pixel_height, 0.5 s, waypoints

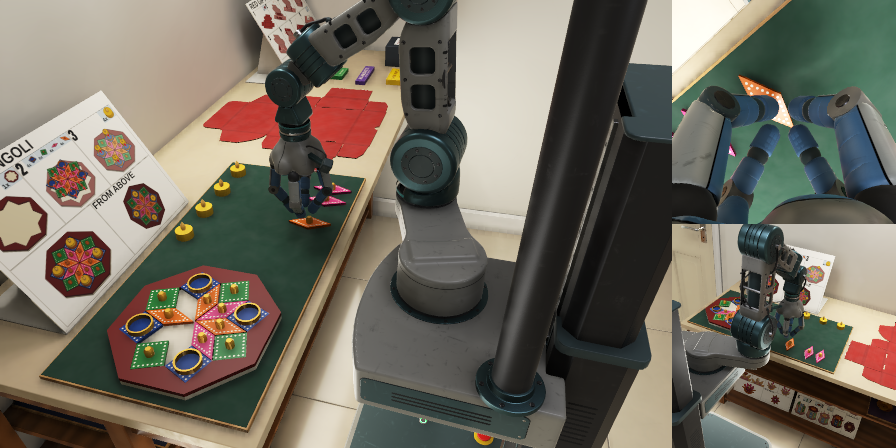R -91 594 882, 1 100 0, -99 1 13, 20, tips 0 -20 158, 19 0 158, 0 19 158, -19 0 158. Base. Camera 665, -2 59 81, 100 4 0

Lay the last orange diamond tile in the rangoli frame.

R307202067500506500501t500501500i500500500m500500500r500500500 B500500500
